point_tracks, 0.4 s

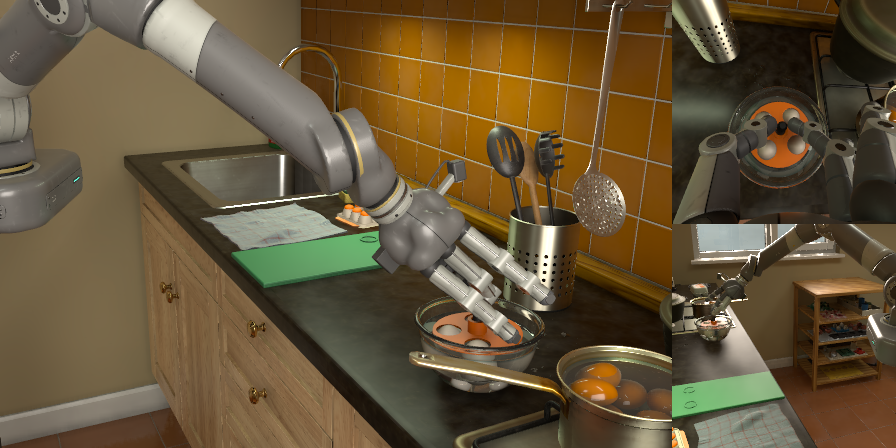R 186 86 991, 66 61 44, 40 21 -89, 14, tips 0 -22 175, 30 107 171, 0 15 178, -30 94 176. Base. Camera 514, 1 -95 -30
0: (421.1, 232.7, 0.937)
1: (468.8, 284.0, 1.006)
2: (483.4, 291.4, 0.976)
3: (0.000, -0.022, 0.175)
4: (0.030, 0.107, 0.171)
5: (0.000, 0.015, 0.178)
6: (-0.030, 0.094, 0.176)
base: (0.000, 0.000, 0.000)

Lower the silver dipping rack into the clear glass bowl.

0: (395.8, 181.7, 0.904)
1: (440.5, 235.7, 0.986)
2: (468.3, 247.6, 0.928)
3: (0.000, -0.035, 0.175)
4: (0.030, 0.120, 0.161)
5: (0.000, 0.033, 0.178)
6: (-0.030, 0.117, 0.163)
